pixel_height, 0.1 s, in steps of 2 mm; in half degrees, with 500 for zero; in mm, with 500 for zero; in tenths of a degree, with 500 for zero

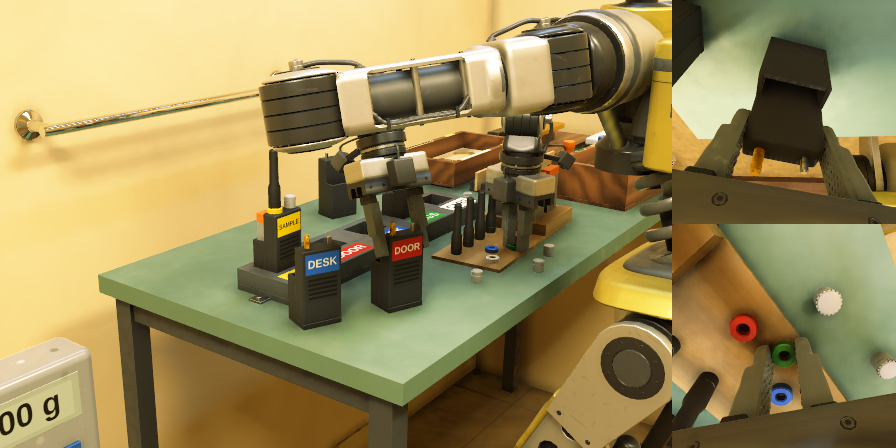R 298 457 1326, 0 100 0, 55 0 -83, 20. L 90 382 1101, 19 93 -32, 85 0 52, 58. Base. Camera 1276, 0 31 95, 100 0 0

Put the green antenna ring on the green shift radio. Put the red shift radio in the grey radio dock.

R515235414500501500480 L400242447500500500490 B500500500
